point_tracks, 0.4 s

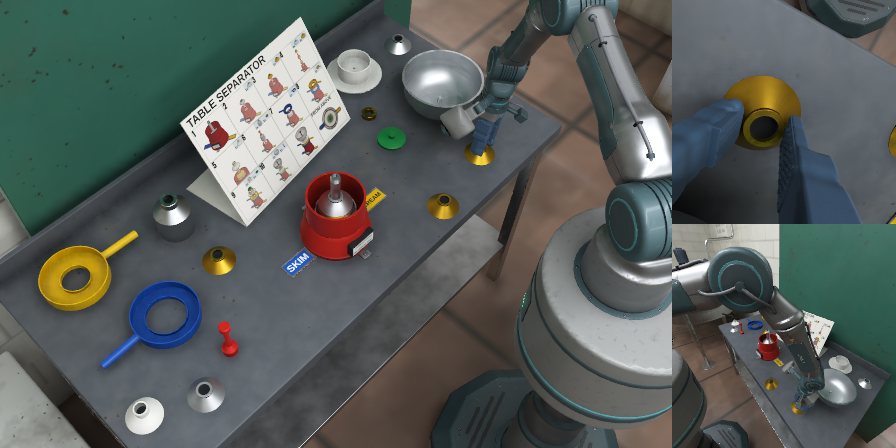R 352 -186 1840, -12 69 71, -60 53 -61, 35. Base. Camera 1442, 0 -57 -82
0: (490.2, 108.9, 1.755)
1: (482.5, 142.5, 1.857)
2: (471.8, 152.9, 1.824)
base: (0.000, 0.000, 0.000)

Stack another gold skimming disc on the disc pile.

0: (490.0, 109.5, 1.756)
1: (481.5, 143.9, 1.856)
2: (472.4, 152.7, 1.827)
